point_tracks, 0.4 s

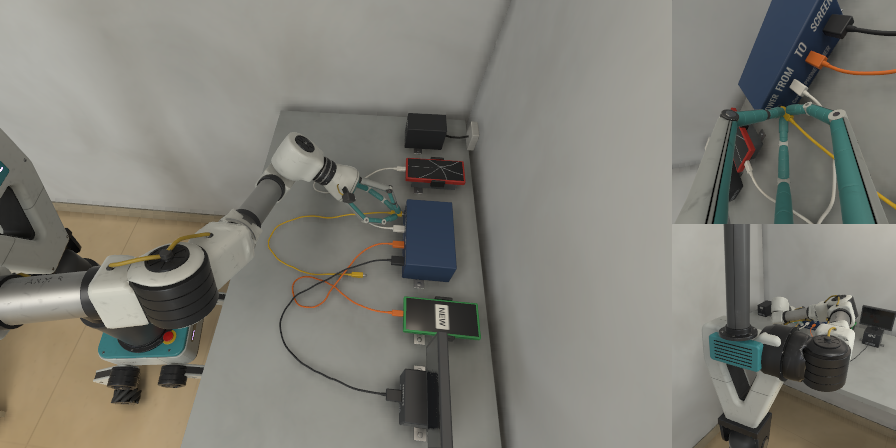R 148 -31 879, 80 39 45, -58 37 72, 4, tips 0 -5 198, 9 5 199, -9 5 199. Base. Camera 781, -3 -53 -84
0: (356.9, 189.6, 0.825)
1: (397.7, 208.6, 0.870)
2: (390.8, 212.5, 0.887)
3: (0.000, -0.005, 0.198)
4: (0.009, 0.005, 0.199)
5: (-0.009, 0.005, 0.199)
base: (0.000, 0.000, 0.000)

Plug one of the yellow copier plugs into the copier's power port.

0: (359.6, 189.9, 0.825)
1: (399.7, 209.3, 0.871)
2: (394.0, 212.5, 0.885)
3: (0.000, -0.004, 0.198)
4: (-0.008, 0.000, 0.193)
5: (0.007, 0.000, 0.193)
